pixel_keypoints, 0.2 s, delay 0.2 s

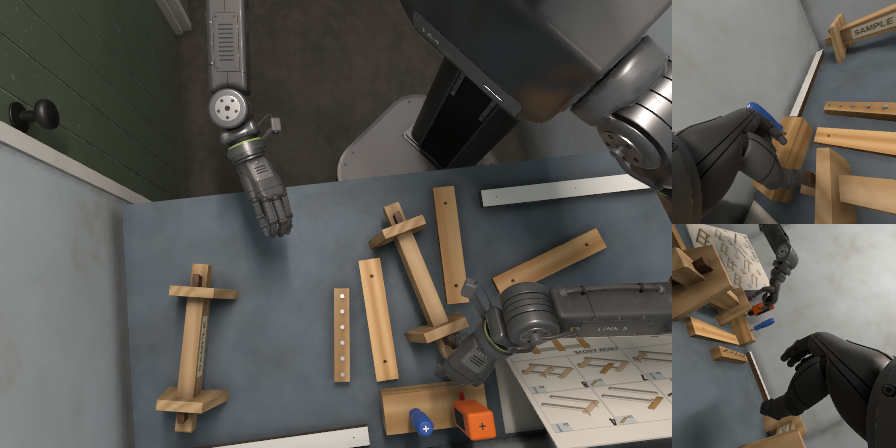R -110 -8 923, 1 80 60, 57 49 -66, 58, tips 13 4 105, 18 75 106, 4 75 105, -11 75 102, -23 75 92. L 189 222 877, -8 14 99, 56 -81 16, 26, tips 13 -12 104, 13 -64 105, 5 -37 62, -8 -34 55, -18 -33 50. Base. Camera 1062, 0 -15 -99

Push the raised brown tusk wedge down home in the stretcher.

R432404500427477500449508500t500500500i500500500m500500500r500500500l499502499 L630699514614673512602703512t499499501i500500500m500500500r500500500l500500500 B500500500
